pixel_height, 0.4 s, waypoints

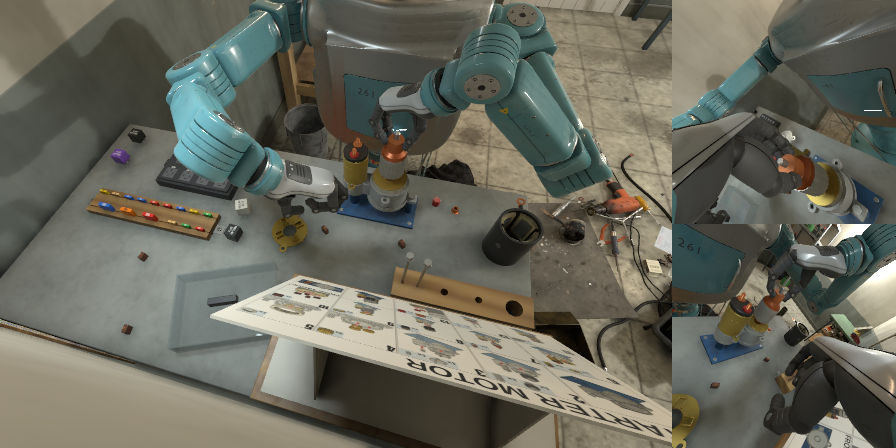R -53 475 314, 0 100 0, 99 0 15, 19, tips 17 23 107, 17 70 108, 6 44 74. L 96 442 451, -1 100 2, 82 2 -57, 24, tips 14 -25 125, 24 -63 125, 6 -65 126. Base. Camera 668, -3 85 52, 100 4 0

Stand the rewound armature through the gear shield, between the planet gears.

R314212193500500500501t500500500i500500500m500500500 L396138226500500500514t501505500i500491500m500491500
